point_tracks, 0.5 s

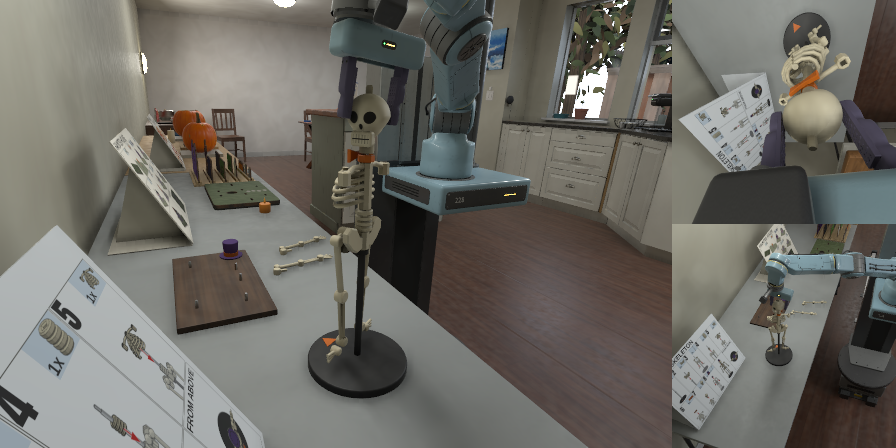R 16 -133 435, -14 96 25, 89 1 45, 53. Camera 363, 2 -95 -31
0: (365.6, -10.0, 0.405)
1: (319.8, 101.7, 0.419)
2: (375.4, 111.2, 0.452)

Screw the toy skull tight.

0: (365.9, -9.9, 0.405)
1: (324.5, 102.6, 0.422)
2: (372.0, 110.6, 0.449)
